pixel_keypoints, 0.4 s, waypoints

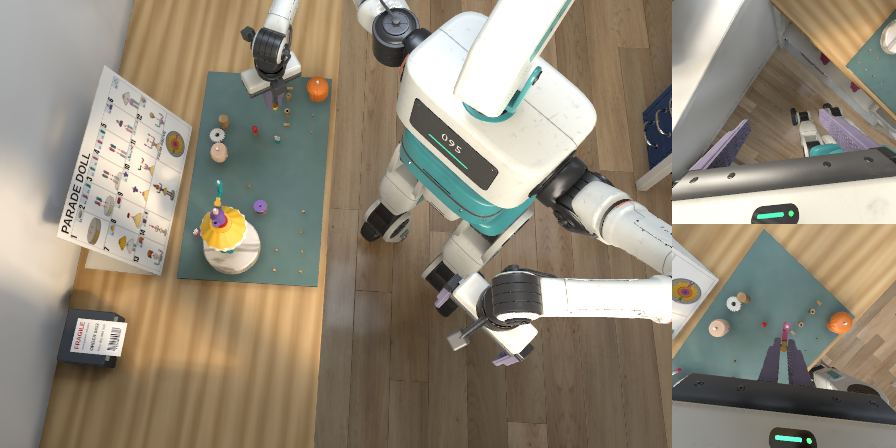R -155 -301 1460, -7 24 97, 88 -44 17, 13. L 237 185 1036, -2 34 94, -69 -69 23, 128. Base. Camera 1436, 2 -33 -94

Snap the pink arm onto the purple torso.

R425308449424352452428341452 L651636500 B500500500
